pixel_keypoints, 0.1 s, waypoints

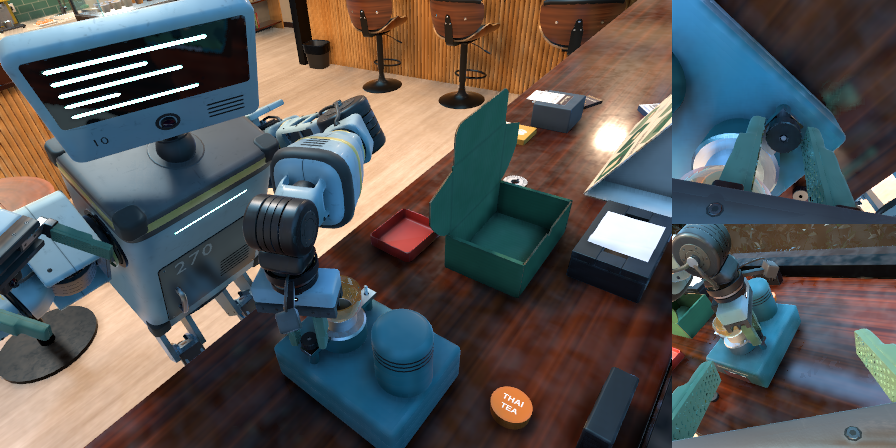R -306 72 513, 94 34 7, -18 66 -73, 110. L -40 167 649, 12 80 59, -97 -3 24, 31. Base. Camera 650, -12 -79 -60

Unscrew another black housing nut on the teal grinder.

R141540500 L458579500458660507487674492 B500500500
